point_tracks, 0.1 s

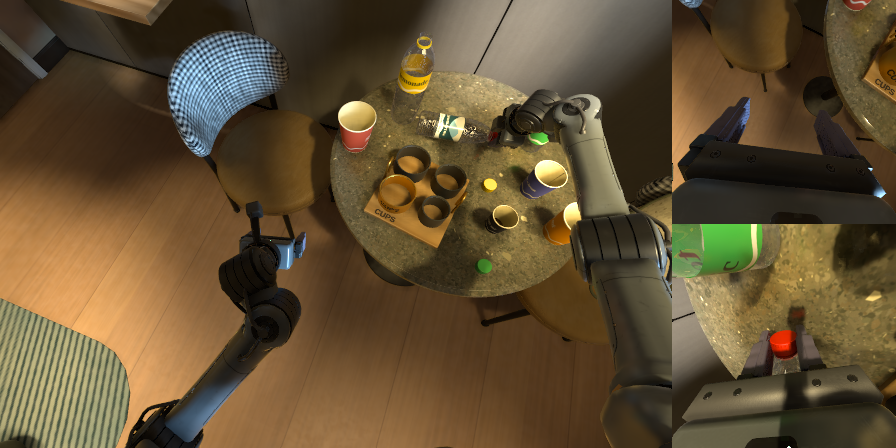R 451 -246 856, 9 -3 100, -21 98 5, 34. L -125 30 675, 5 -23 97, 100 8 -3, 91. Base. Camera 1541, 0 -36 -93
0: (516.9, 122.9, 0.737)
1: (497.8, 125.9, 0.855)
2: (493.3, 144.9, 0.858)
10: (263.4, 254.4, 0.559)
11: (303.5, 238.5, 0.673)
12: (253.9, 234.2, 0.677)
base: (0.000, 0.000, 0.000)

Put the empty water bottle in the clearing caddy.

0: (523.4, 116.3, 0.711)
1: (502.2, 125.0, 0.829)
2: (500.6, 132.7, 0.830)
10: (263.6, 254.3, 0.559)
11: (303.6, 238.4, 0.673)
12: (254.1, 234.1, 0.677)
